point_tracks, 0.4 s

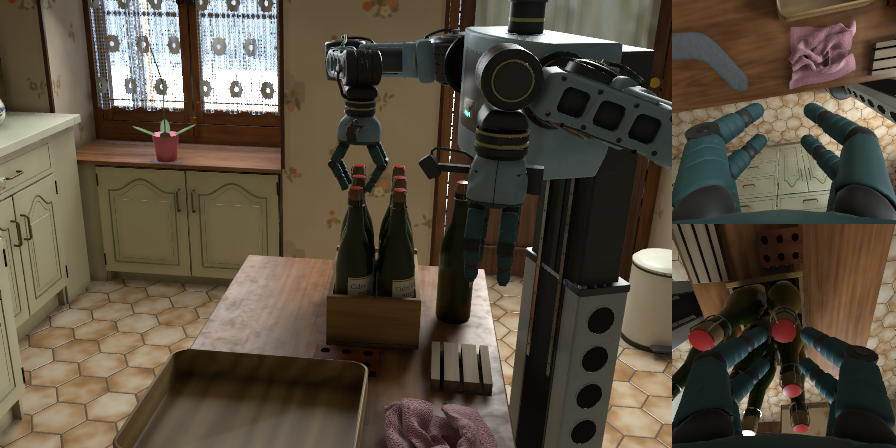R 44 -84 1401, -1 94 34, -98 -8 19, 31, tips 19 -24 131, 19 24 131, -19 24 131, -19 -24 131. L 184 46 850, -2 94 34, 30 -32 90, 38, tips 19 27 131, 19 -27 131, -19 -27 131, -19 26 131. Base. Camera 724, 1 -94 -34
0: (359.0, 120.3, 1.360)
1: (370.2, 181.5, 1.396)
2: (344.7, 179.6, 1.406)
3: (0.019, -0.024, 0.131)
4: (0.019, 0.024, 0.131)
5: (-0.019, 0.024, 0.131)
6: (-0.019, -0.024, 0.131)
10: (498.4, 164.6, 0.809)
11: (491.2, 253.1, 0.876)
12: (486.3, 271.1, 0.824)
13: (0.019, 0.027, 0.131)
14: (0.019, -0.027, 0.131)
15: (-0.019, -0.027, 0.131)
16: (-0.019, 0.026, 0.131)
base: (0.000, 0.000, 0.000)

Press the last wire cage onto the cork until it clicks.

0: (359.1, 121.5, 1.361)
1: (368.2, 182.5, 1.398)
2: (346.9, 180.9, 1.406)
3: (0.019, -0.019, 0.131)
4: (0.019, 0.020, 0.131)
5: (-0.019, 0.019, 0.131)
6: (-0.019, -0.019, 0.131)
10: (498.6, 164.8, 0.809)
11: (491.5, 253.2, 0.876)
12: (486.5, 271.3, 0.824)
14: (0.019, -0.028, 0.131)
15: (-0.019, -0.026, 0.131)
